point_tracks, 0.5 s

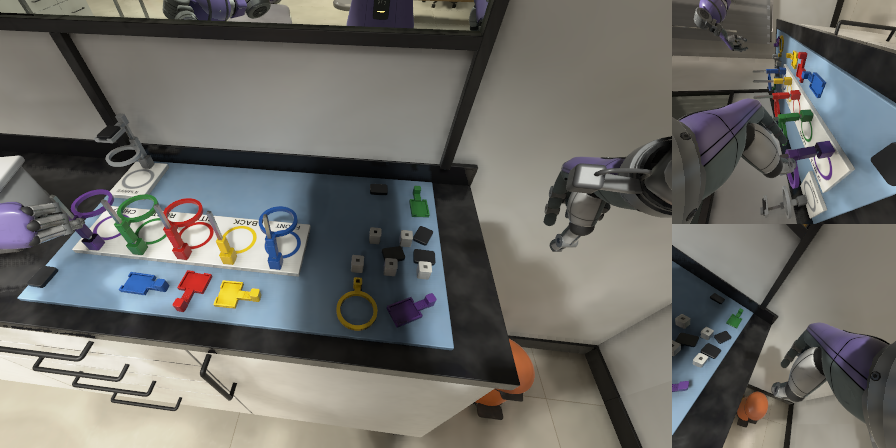R 285 7 401, 6 67 74, 24 -73 64, 16, tips 15 25 124, 15 69 125, 7 44 74, -10 40 66. L -457 -2 519, 9 -19 98, -100 -2 9, 15, tips 15 -26 124, 15 -68 125, 7 -43 69, -10 -41 62. Base. Head 6 49. Camera 496, 0 -66 -75
0: (609.6, 150.4, 0.312)
1: (557.4, 238.9, 0.389)
2: (551.6, 218.5, 0.412)
3: (0.015, 0.025, 0.124)
4: (0.015, 0.069, 0.125)
5: (0.007, 0.044, 0.074)
6: (-0.010, 0.040, 0.066)
10: (-25.3, 238.7, 0.402)
11: (53.5, 221.4, 0.520)
12: (72.4, 221.8, 0.517)
13: (0.015, -0.026, 0.124)
14: (0.015, -0.068, 0.125)
15: (0.007, -0.043, 0.069)
16: (-0.010, -0.041, 0.062)
base: (0.000, 0.000, 0.000)
head: (0.103, 0.852)

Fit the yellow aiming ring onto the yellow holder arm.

0: (524.1, 154.5, 0.345)
1: (490.6, 236.8, 0.420)
2: (498.0, 220.5, 0.440)
10: (-41.0, 219.7, 0.358)
11: (40.1, 217.8, 0.478)
12: (63.8, 215.5, 0.478)
13: (0.015, -0.024, 0.124)
14: (0.015, -0.069, 0.125)
15: (0.007, -0.043, 0.073)
16: (-0.010, -0.041, 0.066)
head: (0.102, 0.850)
